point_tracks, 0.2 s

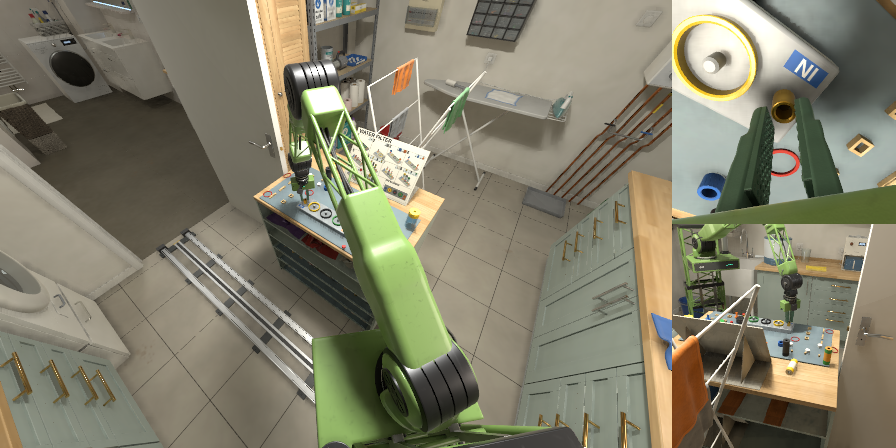R -163 -128 1228, 0 65 76, -98 16 -13, 19. Base. Head -8 50. Camera 1759, 0 -64 -77
0: (301.6, 180.8, 1.137)
1: (307.8, 198.1, 1.231)
2: (300.4, 199.2, 1.226)
base: (0.000, 0.000, 0.000)
head: (-0.139, 0.871)

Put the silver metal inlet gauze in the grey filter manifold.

0: (304.0, 175.7, 1.133)
1: (312.2, 193.1, 1.229)
2: (300.4, 194.8, 1.220)
head: (-0.136, 0.872)
